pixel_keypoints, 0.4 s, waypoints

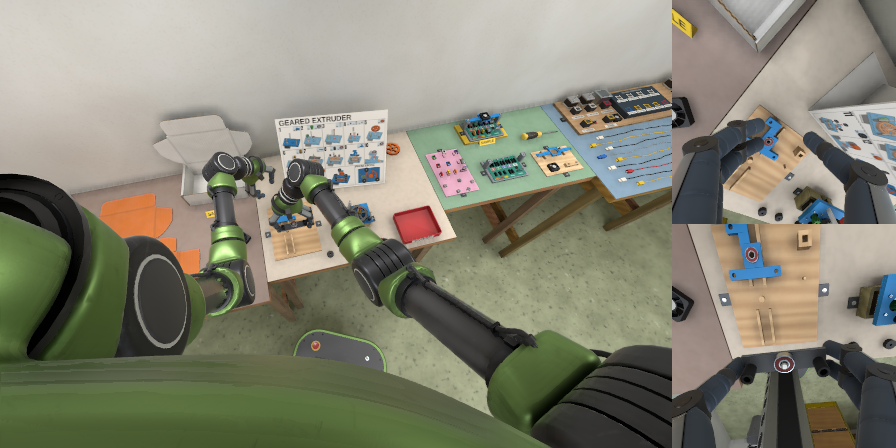R -138 4 912, 4 54 84, 97 -23 9, 82, tips 0 -49 145, 12 50 147, -12 49 146. L -253 -133 997, 11 32 94, 63 -75 18, 42, tips 0 30 146, 12 -29 147, -12 -29 147. Base. Head 13 63. Camera 964, 0 -45 -89

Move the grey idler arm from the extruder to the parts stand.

R439472495434509496460500495t500511499i500491500m500492500 L416418500436432501422455499t500500500i500500500m500500500
